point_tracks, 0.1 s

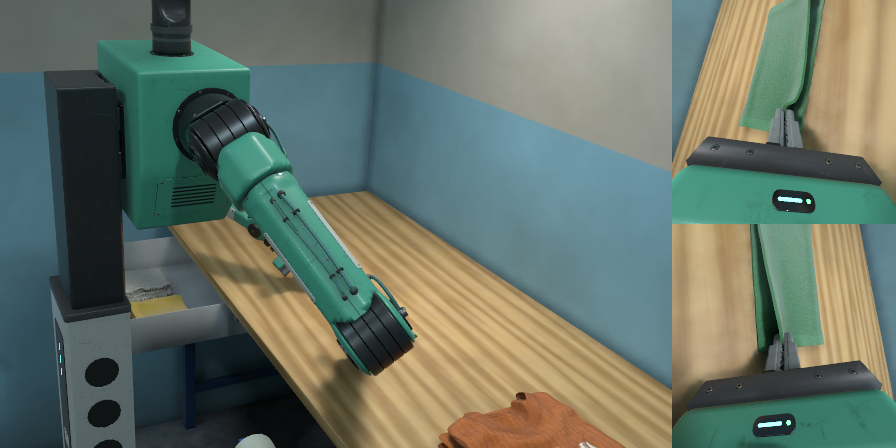R 80 248 1728, 19 36 91, 71 -69 12, 3. L -39 148 1944, 69 72 -5, -72 69 -11, 3. Base. Camera 1696, 6 -93 -37
0: (362.0, 319.8, 1.618)
1: (367.0, 336.3, 1.726)
2: (374.1, 329.2, 1.729)
10: (286.9, 247.0, 1.950)
11: (316.2, 284.2, 1.943)
12: (322.7, 278.0, 1.945)
base: (0.000, 0.000, 0.000)

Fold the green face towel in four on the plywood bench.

0: (362.0, 319.8, 1.617)
1: (365.7, 337.7, 1.725)
2: (375.9, 327.4, 1.728)
10: (286.7, 247.2, 1.950)
11: (314.1, 286.2, 1.942)
12: (324.8, 275.9, 1.946)
